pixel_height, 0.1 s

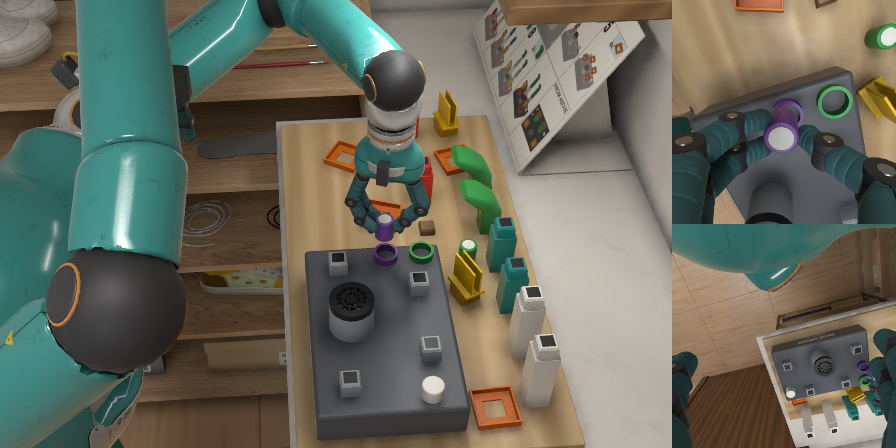R -181 629 699, 0 100 0, 14 0 99, 126, tips 0 -75 146, 12 74 147, -12 74 147. L 66 893 898, -1 100 1, 96 1 -28, 17, tips 0 17 145, 12 -17 147, -12 -16 146. Base. Camera 1030, 0 71 71, 100 0 0

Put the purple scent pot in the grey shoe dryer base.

R157174401 L386227128500500500485t500490496i500509497m500508497
